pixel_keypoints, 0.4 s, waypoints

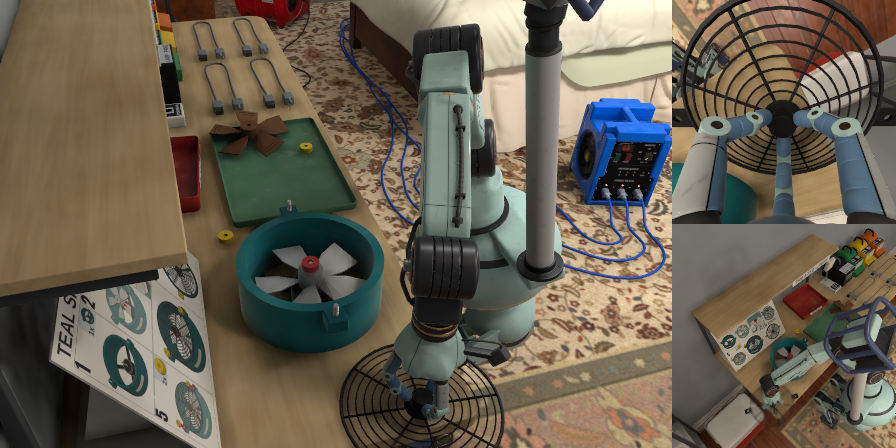R 125 249 888, -1 78 62, -68 45 -58, 28, tips 0 -24 145, 18 10 145, -19 11 145. Base. Camera 772, 1 -78 -62

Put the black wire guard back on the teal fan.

R594676503590748497579767509t500523488i473484481m527485481 B500500500
